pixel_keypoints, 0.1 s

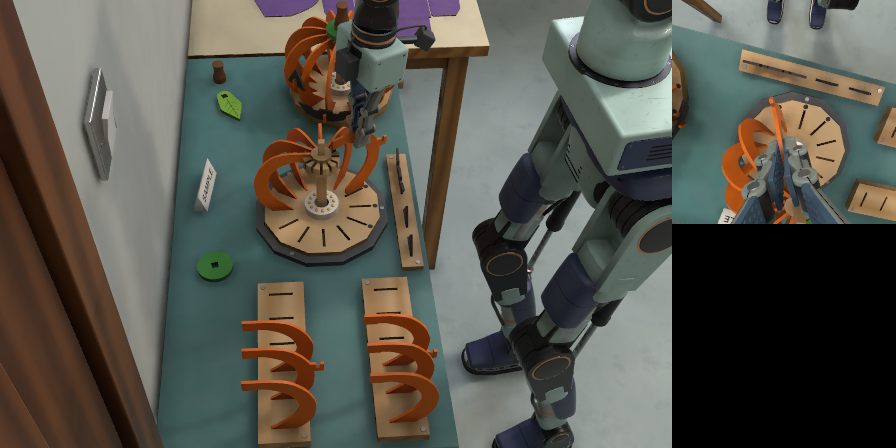R 37 -142 1294, -8 67 74, 54 65 -53, 3. Base. Camera 1848, 1 -65 -76

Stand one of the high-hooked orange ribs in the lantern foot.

R530275502518361501525371503 B500500500
